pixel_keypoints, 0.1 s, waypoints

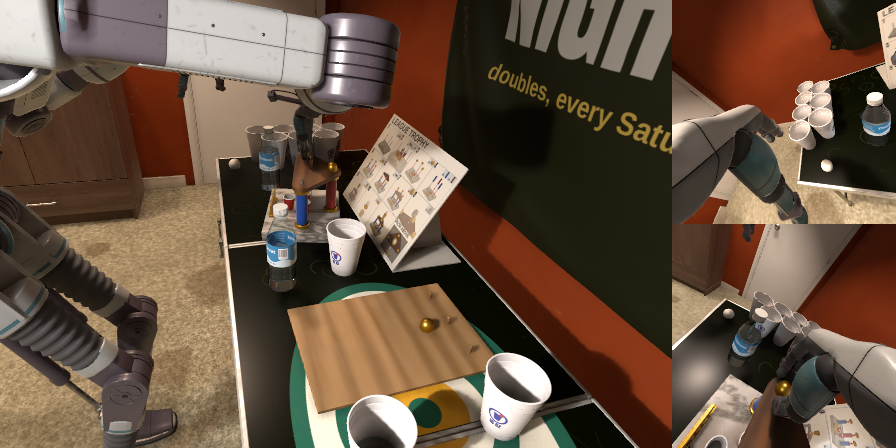R -92 -218 1213, -4 85 53, -5 -53 85, 33, tips 22 32 153, 34 85 155, 9 85 155. L -433 -434 1333, -3 84 54, -69 37 -62, 119, tips 21 14 152, 30 -130 154, 6 -130 154. Base. Camera 624, 5 -85 -52

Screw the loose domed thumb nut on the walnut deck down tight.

R469327500470394498467382503t500500500i500500500m500500500 L360239499346303499384293499 B500500500
